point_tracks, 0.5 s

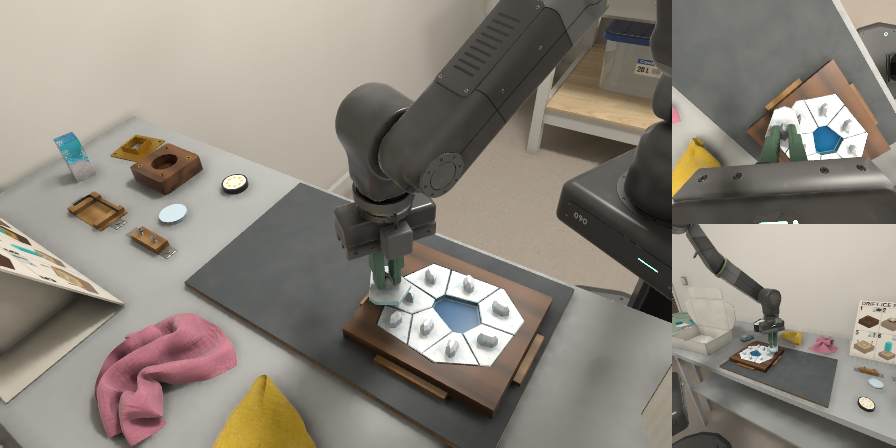R 66 67 665, 9 74 67, 94 -28 18, 11. Base. Camera 1386, -10 -74 -67
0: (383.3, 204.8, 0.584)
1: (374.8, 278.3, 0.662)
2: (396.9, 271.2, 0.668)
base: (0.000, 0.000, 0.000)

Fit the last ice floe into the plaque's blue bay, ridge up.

0: (462.9, 223.5, 0.573)
1: (452.7, 297.5, 0.648)
2: (461.0, 287.7, 0.659)
